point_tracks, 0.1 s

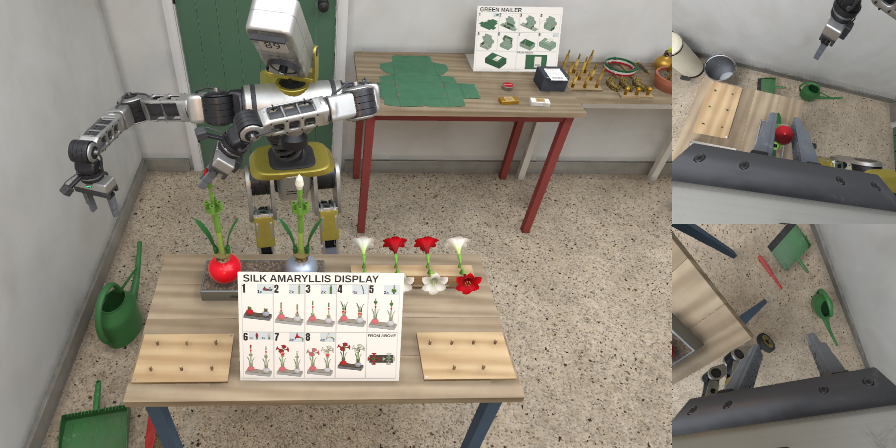R -685 -42 1544, -3 73 68, -96 -21 19, 64. L -339 -112 1343, -64 58 51, -3 -68 73, 21. Base. Camera 1254, 3 -73 -68
0: (91.6, 176.6, 1.462)
1: (115.8, 211.7, 1.536)
2: (90.9, 205.8, 1.552)
10: (227.9, 149.1, 1.282)
11: (204.4, 174.6, 1.358)
12: (201.9, 184.4, 1.328)
base: (0.000, 0.000, 0.000)

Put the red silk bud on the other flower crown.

0: (91.5, 176.7, 1.462)
1: (115.7, 211.8, 1.536)
2: (90.9, 205.9, 1.552)
10: (228.0, 149.8, 1.284)
11: (204.1, 177.8, 1.353)
12: (203.0, 182.6, 1.339)
